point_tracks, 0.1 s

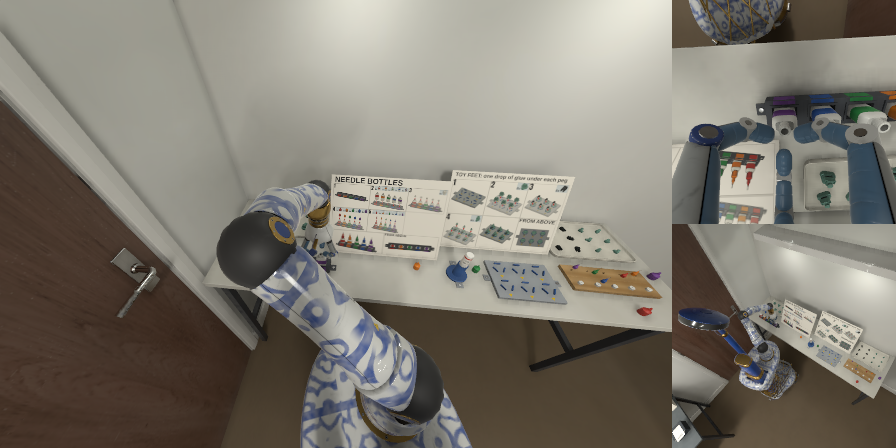R -52 96 770, 0 70 72, -78 -45 43, 24, tips 0 -20 133, 17 10 133, -17 10 133. Base. Camera 1509, 0 -68 -73
0: (318.2, 227.1, 0.684)
1: (324.7, 254.3, 0.761)
2: (315.2, 247.8, 0.780)
3: (0.000, -0.020, 0.133)
4: (0.017, 0.010, 0.133)
5: (-0.017, 0.010, 0.133)
base: (0.000, 0.000, 0.000)

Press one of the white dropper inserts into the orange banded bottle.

0: (316.6, 224.2, 0.654)
1: (323.7, 252.7, 0.731)
2: (314.0, 245.9, 0.751)
3: (0.000, -0.019, 0.133)
4: (0.018, 0.010, 0.132)
5: (-0.017, 0.009, 0.133)
